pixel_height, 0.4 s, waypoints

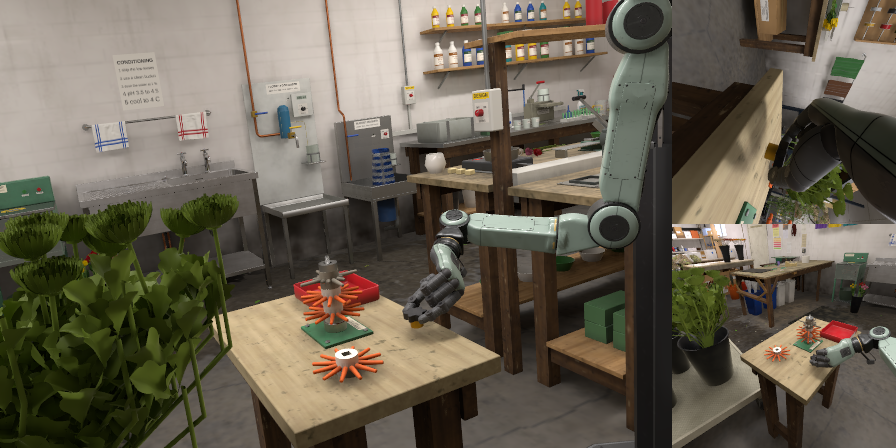R 122 456 1123, -79 52 -32, 36 -3 -93, 29, tips 19 23 149, 20 88 150, 8 54 76, -14 52 67. Camera 508, -3 21 98, 99 12 0

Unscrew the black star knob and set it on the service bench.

R413316039496501513485t501520497i502482497m500500500r500500500
